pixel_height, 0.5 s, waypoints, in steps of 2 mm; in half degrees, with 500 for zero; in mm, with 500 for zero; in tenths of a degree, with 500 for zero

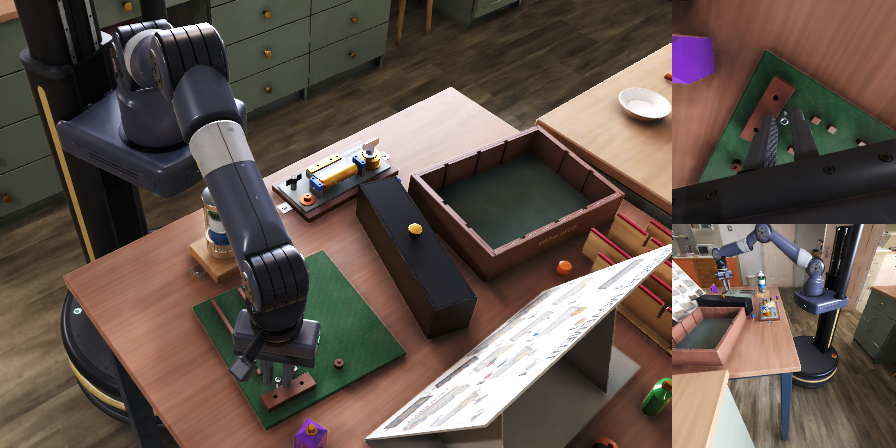R -38 869 533, 0 100 0, -99 0 16, 17. Base. Camera 1745, 4 72 70, 100 -5 0

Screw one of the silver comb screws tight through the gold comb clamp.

R277375438500500501483 B500500500
